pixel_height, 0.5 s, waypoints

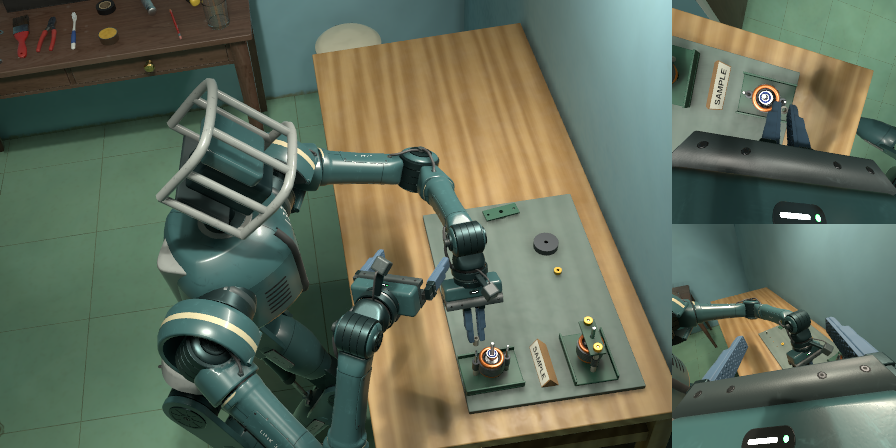R 11 1203 965, 43 25 87, 90 -21 -39, 110. L 131 1494 1005, 6 90 -43, -99 -1 -15, 10. Base. Camera 1635, -7 75 66, 100 10 0

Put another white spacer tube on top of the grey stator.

R410261432 L475338139500500500497 B500500500
